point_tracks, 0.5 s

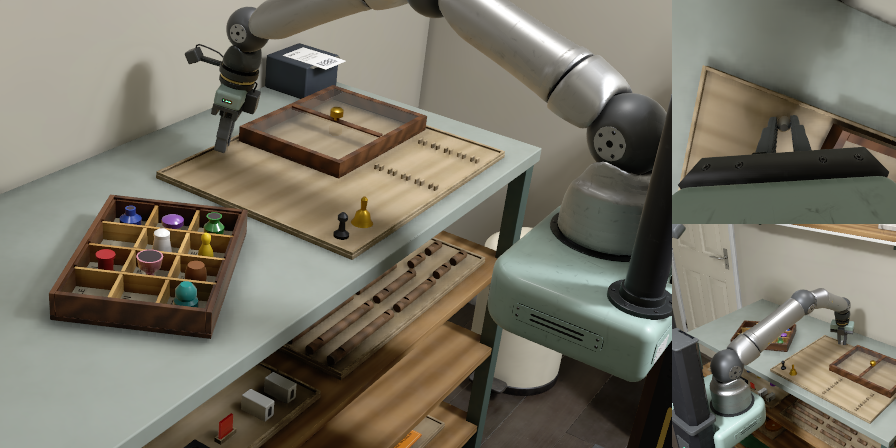R -207 -150 1925, -25 84 49, 16 -46 87, 18. Camera 834, 8 -88 -47
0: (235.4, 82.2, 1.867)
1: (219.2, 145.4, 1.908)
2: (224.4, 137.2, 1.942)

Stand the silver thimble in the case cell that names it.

0: (221.1, 67.1, 1.772)
1: (205.5, 131.9, 1.822)
2: (208.4, 127.4, 1.839)
